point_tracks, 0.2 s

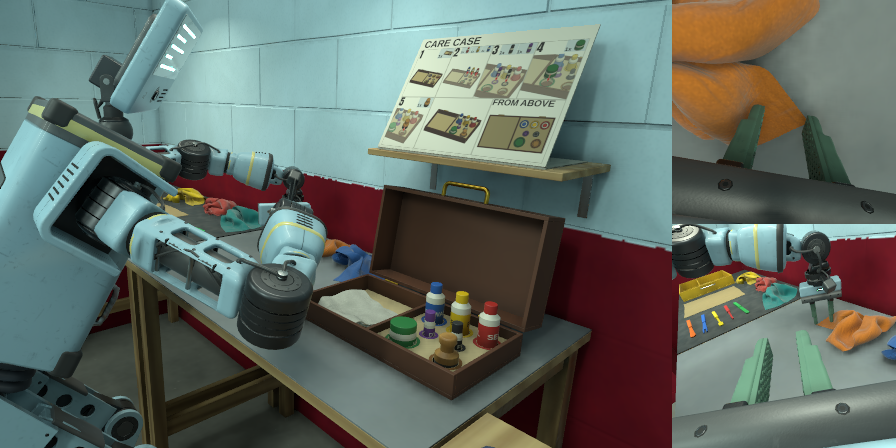R -141 -35 1177, -24 -12 96, 97 -4 24, 24. L -140 56 1584, -1 97 25, -99 2 -12, 37. Base. Camera 477, 3 -97 -25
0: (284.3, 213.6, 1.062)
1: (268.3, 209.1, 1.172)
2: (286.2, 208.5, 1.183)
10: (292.2, 204.3, 1.554)
11: (283.8, 240.2, 1.581)
12: (301.1, 239.9, 1.588)
base: (0.000, 0.000, 0.000)

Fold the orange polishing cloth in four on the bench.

0: (284.3, 213.6, 1.062)
1: (268.3, 209.0, 1.172)
2: (286.2, 208.5, 1.183)
10: (292.2, 206.1, 1.555)
11: (283.8, 242.0, 1.582)
12: (301.1, 241.6, 1.589)
